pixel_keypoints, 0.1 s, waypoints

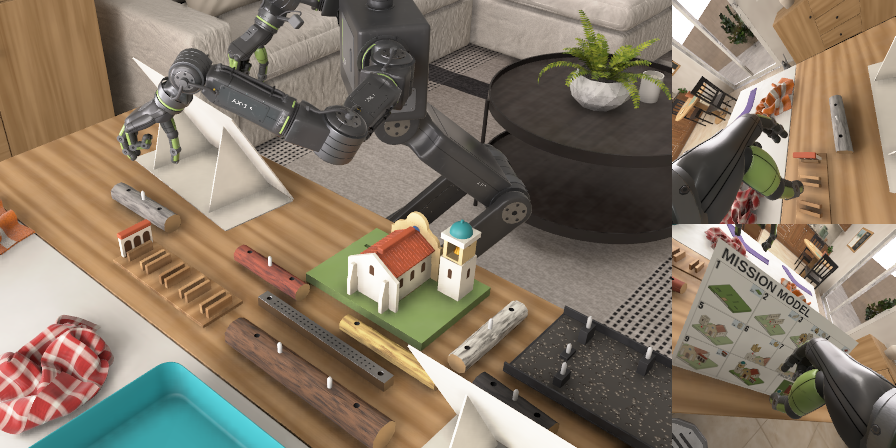R -206 -330 1886, -1 82 57, -87 27 -40, 22, tips 15 21 124, 15 73 125, 6 43 74, -10 40 66, -21 39 60. L -359 -137 1572, 0 82 57, 97 14 -20, 69, tips 15 -5 124, 23 -89 125, 6 -89 125, -10 -40 66, -22 -39 60. Base. Camera 1789, 0 -82 -57

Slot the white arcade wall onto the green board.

R410219500421289501405294501t500499500i500500500m500500500r500501499l500500500 L311311501341398500297389501t500500500i500499500m500499500r500500500l500500500 B502496471
